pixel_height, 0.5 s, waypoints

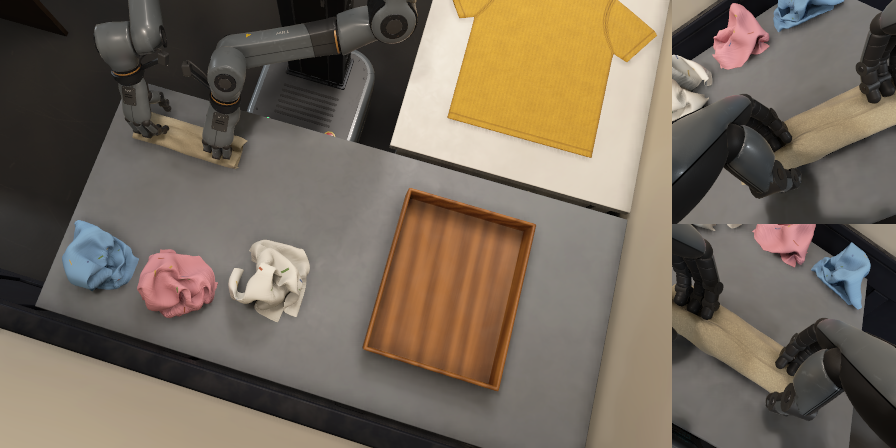R -418 1123 493, 22 97 13, -24 19 -95, 33, tips 17 20 124, 26 69 124, 6 70 124, -15 73 121. L -283 1125 449, -11 97 22, 23 -19 95, 34, tips 17 -20 123, 26 -71 124, 6 -71 123, -15 -72 121. Base. Camera 1165, 0 98 20, 100 0 0

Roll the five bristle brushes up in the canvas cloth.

R164114041502500500508t500500500i501510502m500507502r500501500 L219131040501500500505t500500500i500496501m500494502r500499500 B500500500
